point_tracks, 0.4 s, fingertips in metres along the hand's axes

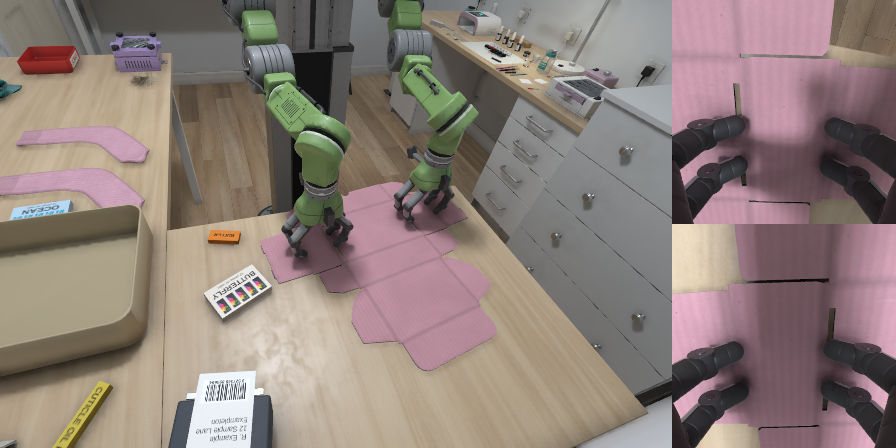R -42 42 735, -8 70 71, 89 -27 36, 60, tips 18 -38 138, 18 38 138, -18 38 138, -18 -38 138. L 206 -32 836, -8 70 71, 89 -27 37, 60, tips 18 38 139, 18 -38 139, -18 -38 139, -18 38 139. Base. Camera 566, 8 -70 -71
0: (318.5, 201.3, 0.650)
1: (299.0, 247.6, 0.721)
2: (332.3, 237.1, 0.750)
3 thumb: (0.018, -0.038, 0.138)
4 index: (0.018, 0.038, 0.138)
5 middle: (-0.018, 0.038, 0.138)
6 ring: (-0.018, -0.038, 0.138)
10: (431.8, 170.9, 0.751)
11: (430.6, 206.0, 0.850)
12: (405.0, 214.1, 0.821)
13 thumb: (0.018, 0.038, 0.139)
14 index: (0.018, -0.038, 0.139)
15 middle: (-0.018, -0.038, 0.139)
16 ring: (-0.018, 0.038, 0.139)
base: (0.000, 0.000, 0.000)

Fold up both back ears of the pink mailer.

0: (326.3, 205.6, 0.649)
1: (305.1, 250.4, 0.721)
2: (339.7, 241.9, 0.747)
3 thumb: (0.018, -0.038, 0.139)
4 index: (0.018, 0.038, 0.139)
5 middle: (-0.018, 0.038, 0.139)
10: (445.0, 179.8, 0.734)
11: (443.2, 215.2, 0.833)
12: (415.6, 222.2, 0.807)
